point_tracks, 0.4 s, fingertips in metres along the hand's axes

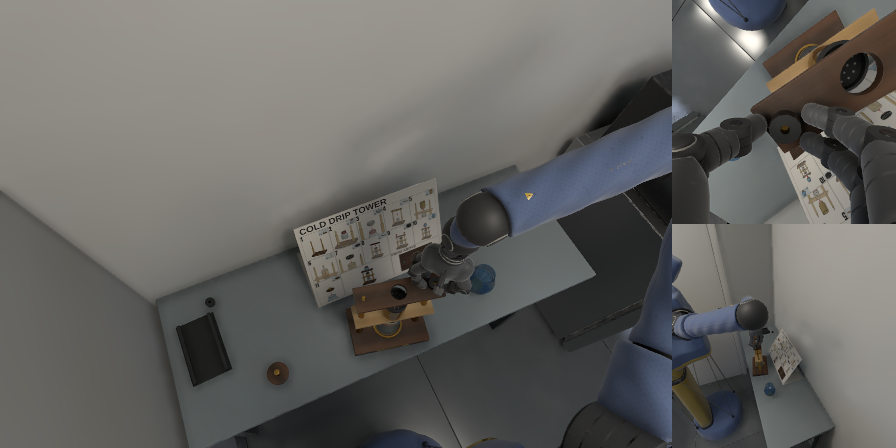R 241 142 1032, 1 46 89, -89 -39 22, 32, tips 0 -28 176, 15 26 177, -15 27 178. Base. Camera 1342, -1 -46 -89
0: (445.3, 262.8, 0.926)
1: (444.8, 286.2, 1.027)
2: (424.5, 277.2, 1.038)
3 thumb: (0.000, -0.028, 0.176)
4 index: (0.015, 0.026, 0.177)
5 middle: (-0.015, 0.027, 0.178)
base: (0.000, 0.000, 0.000)

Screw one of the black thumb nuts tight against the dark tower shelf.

0: (446.1, 262.3, 0.926)
1: (445.0, 277.8, 1.036)
2: (425.0, 284.2, 1.029)
